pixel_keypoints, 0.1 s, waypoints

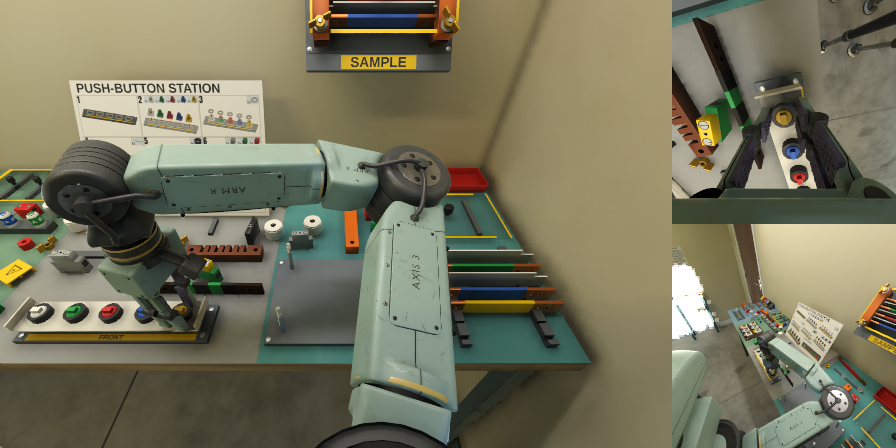R -253 136 480, 0 73 68, -22 66 -71, 31. Base. Camera 484, 0 -73 -69

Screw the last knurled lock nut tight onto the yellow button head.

R311552497356617473330630525 B499500500
